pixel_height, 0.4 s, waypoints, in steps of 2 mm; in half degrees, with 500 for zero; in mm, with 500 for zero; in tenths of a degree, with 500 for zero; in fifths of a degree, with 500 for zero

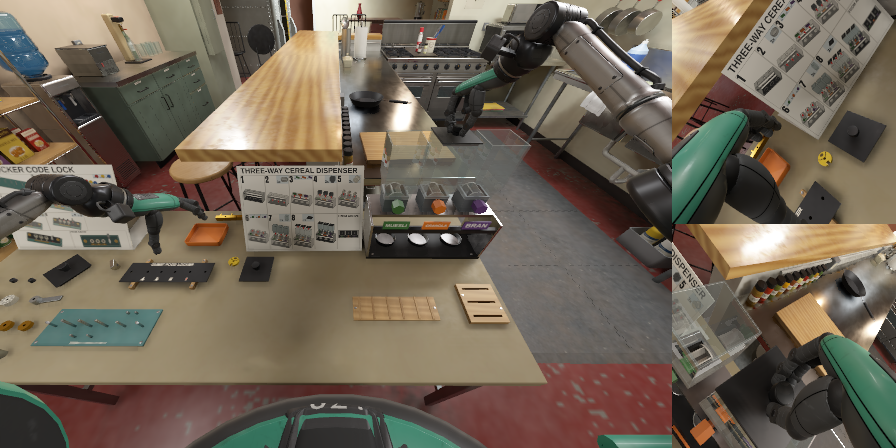R 306 235 565, 2 100 -6, -39 6 92, 17, tips 15 29 124, 24 60 125, 7 60 125, -10 43 56, -22 42 51. L -387 416 378, -1 100 -1, -44 -1 -90, 96, tips 15 17 120, 21 -111 121, 4 -111 123, -12 -112 119, -28 -109 99. Base. Head 0 45. Camera 1458, 0 72 70, 100 0 0

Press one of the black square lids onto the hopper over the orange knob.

R457128611501500501504t500498500i500503500m499502500r500500500l500500500 L181231521t500500500i500499500m500500499r500500499l500500500 B500500500 E496497
